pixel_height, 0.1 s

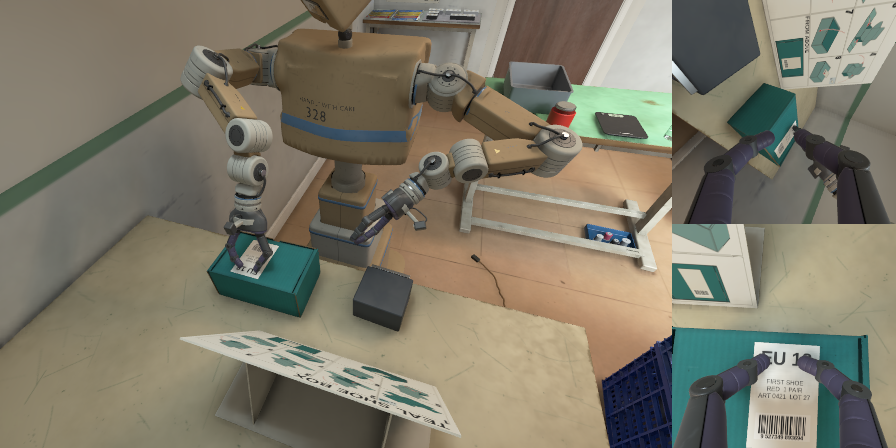R -235 615 486, -13 91 -40, -95 0 30, 29, tips 0 -23 145, 0 22 145. L 34 556 513, -77 49 -41, -27 -83 -49, 20, tips 0 19 147, 0 -18 147. Base. Camera 735, -2 70 71, 100 3 0

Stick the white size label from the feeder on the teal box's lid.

R247263123501500501548t500474501i500525501 L357237179500500500539t500520500i500480500 B500500500
